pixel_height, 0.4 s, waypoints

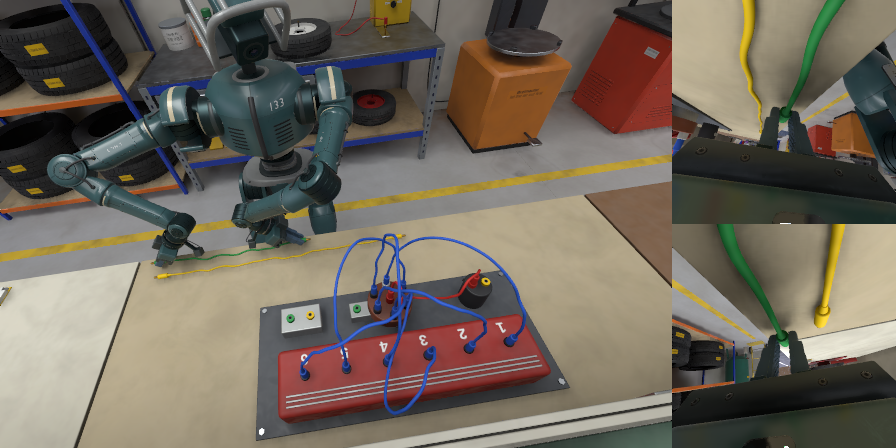R -651 804 556, -68 73 -9, 13 0 -99, 14. L -184 802 618, 69 72 8, -16 4 99, 14. Base. Camera 832, -6 76 64, 100 8 0

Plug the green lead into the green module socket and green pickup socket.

R160251124500505465486 L299228117464467521486 B500500500
